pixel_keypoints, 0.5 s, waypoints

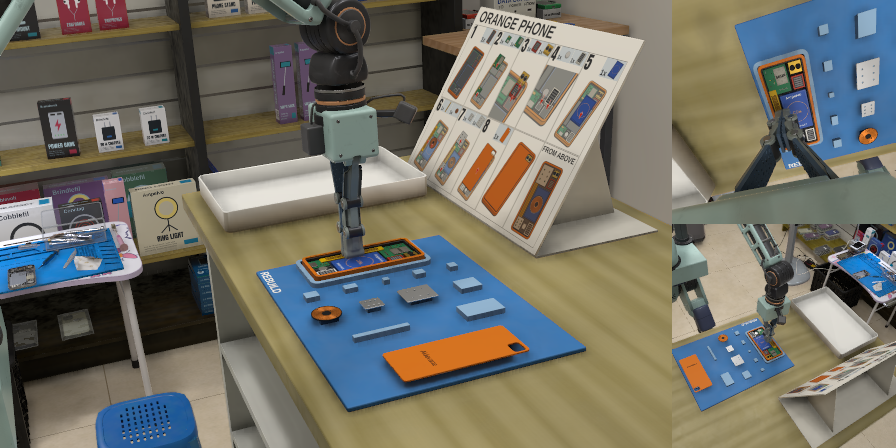R 21 25 1130, 8 94 32, 33 28 -90, 0. Camera 467, -7 -93 -36

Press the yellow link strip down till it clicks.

R510414507
